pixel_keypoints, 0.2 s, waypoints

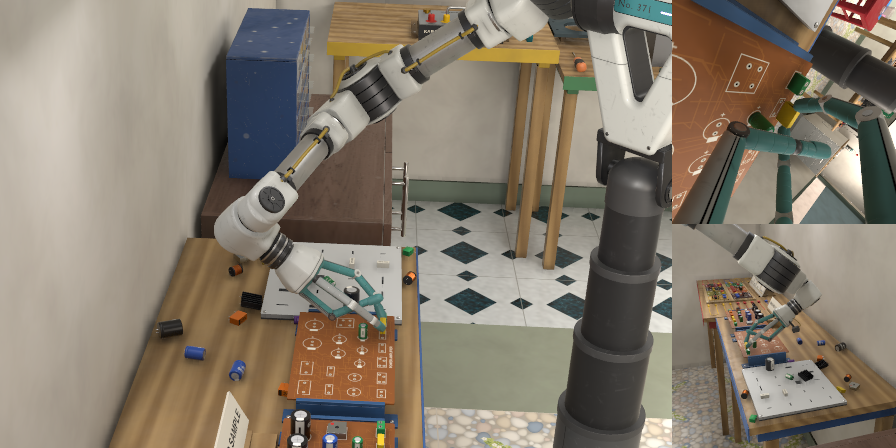R 69 174 1833, 78 59 23, 62 -67 -39, 43, tips 0 45 164, 18 9 199, -16 9 200. Base. Camera 1033, 2 -89 -45

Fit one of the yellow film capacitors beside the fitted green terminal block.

R484593499529664498547637501t500500500i486497496m514497496 B500500500
